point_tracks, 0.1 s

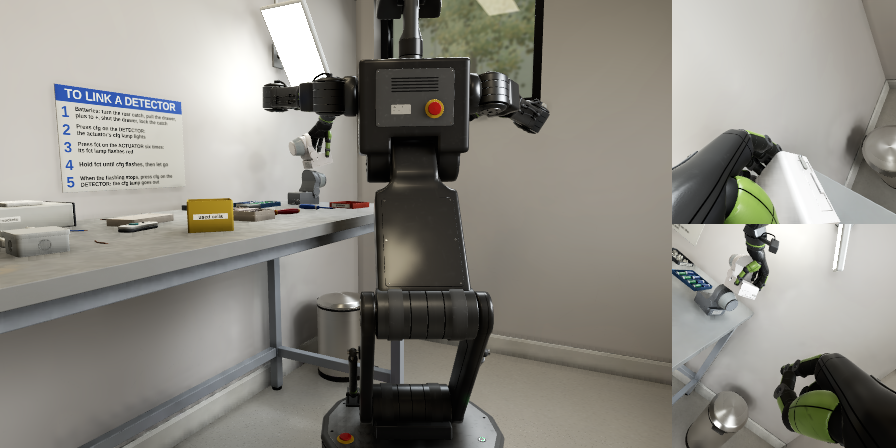R 443 -328 1862, -25 94 24, -85 -33 40, 0, tips 33 78 95, 28 106 124, 6 40 64, -10 37 59, -22 38 55. L -57 -280 1898, -4 100 8, 46 9 -89, 75, tips 17 -3 125, 21 -92 125, 4 -92 126, -12 -92 122, -28 -91 108. Base. Camera 988, -1 -99 -12
0: (456.4, 109.9, 1.833)
1: (449.3, 140.8, 1.857)
2: (444.5, 139.5, 1.866)
3: (0.033, 0.078, 0.095)
4: (0.028, 0.106, 0.124)
5: (0.006, 0.040, 0.064)
6: (-0.010, 0.037, 0.059)
7: (-0.022, 0.038, 0.055)
10: (322.0, 123.5, 1.888)
11: (326.2, 153.1, 1.856)
12: (316.0, 154.1, 1.940)
13: (0.017, -0.003, 0.125)
14: (0.021, -0.092, 0.125)
15: (0.004, -0.092, 0.126)
16: (-0.012, -0.092, 0.122)
17: (-0.028, -0.091, 0.108)
base: (0.000, 0.000, 0.000)

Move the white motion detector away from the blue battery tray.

0: (456.5, 109.9, 1.832)
1: (449.3, 140.8, 1.857)
2: (444.5, 139.4, 1.865)
3: (0.033, 0.078, 0.094)
4: (0.029, 0.111, 0.121)
6: (-0.010, 0.037, 0.058)
10: (336.6, 122.6, 1.881)
11: (339.4, 152.6, 1.857)
12: (333.1, 153.3, 1.932)
13: (0.016, -0.049, 0.116)
14: (0.021, -0.065, 0.124)
15: (0.005, -0.078, 0.124)
16: (-0.011, -0.086, 0.122)
17: (-0.029, -0.091, 0.108)
